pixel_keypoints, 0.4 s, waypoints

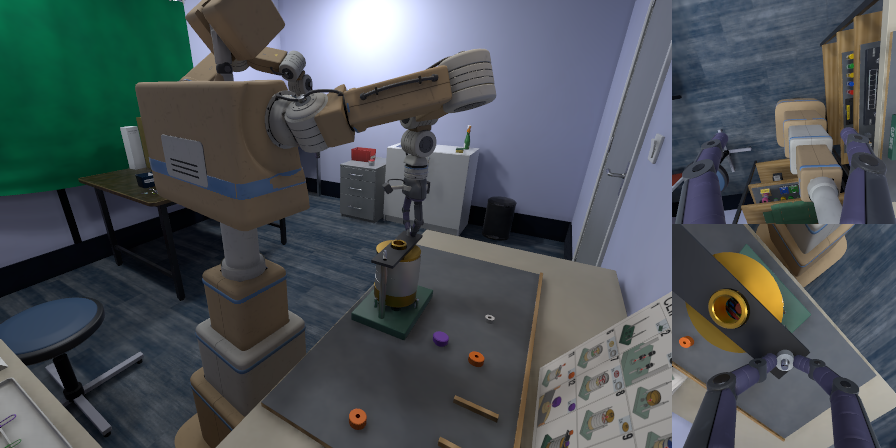R 206 15 925, 1 92 38, -18 -38 91, 16, tips 0 -15 145, 0 17 146. L -124 -272 1270, 0 92 38, 76 25 -60, 126, tips 0 75 146, 0 -74 147. Base. Camera 590, 0 -92 -38

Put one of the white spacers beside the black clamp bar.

R577443498575508505572503492t500501500i500499500 L465342500 B500500500
